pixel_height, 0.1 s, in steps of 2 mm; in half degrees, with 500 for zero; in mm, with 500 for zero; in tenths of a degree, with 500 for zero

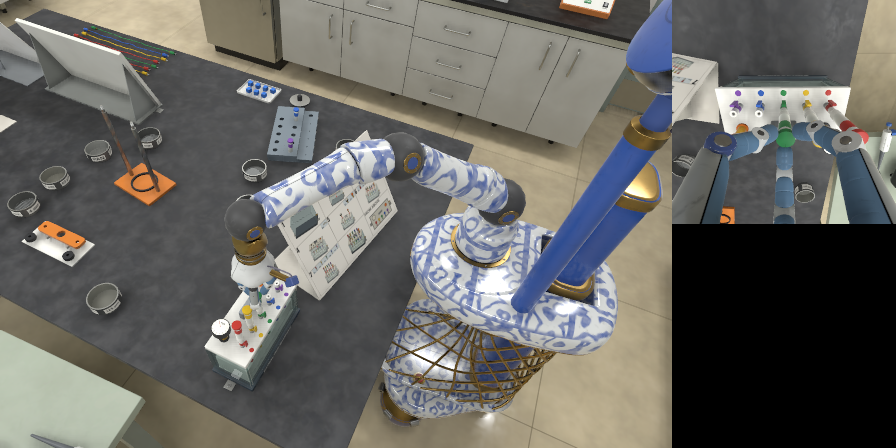R -142 867 498, -2 100 -1, -82 -3 -57, 18, tips 0 -16 146, 17 9 146, -14 9 146. Base. Camera 1924, 3 78 63, 100 -4 0

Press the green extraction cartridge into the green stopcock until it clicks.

R256291532500500500501t500500499i499500499m500500500 B500500500
